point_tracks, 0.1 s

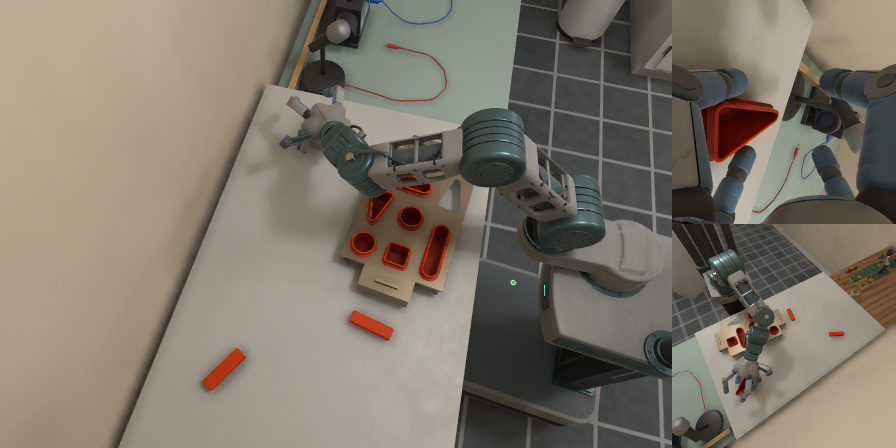R -48 -257 1104, -26 -46 85, 55 -79 -26, 89, tips 0 -54 158, 54 0 157, 0 54 158, -54 0 158. Base. Camera 961, 1 -42 -91
0: (327.3, 128.0, 1.002)
1: (302.1, 132.7, 1.118)
2: (327.3, 92.9, 1.090)
3: (0.000, -0.054, 0.158)
4: (0.054, 0.000, 0.157)
5: (0.000, 0.054, 0.158)
6: (-0.054, 0.000, 0.158)
base: (0.000, 0.000, 0.000)

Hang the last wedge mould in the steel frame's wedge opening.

0: (327.6, 128.7, 1.003)
1: (304.2, 130.5, 1.117)
2: (325.7, 96.7, 1.093)
3: (0.000, -0.042, 0.158)
4: (0.042, 0.000, 0.157)
5: (0.000, 0.042, 0.158)
6: (-0.042, 0.000, 0.157)
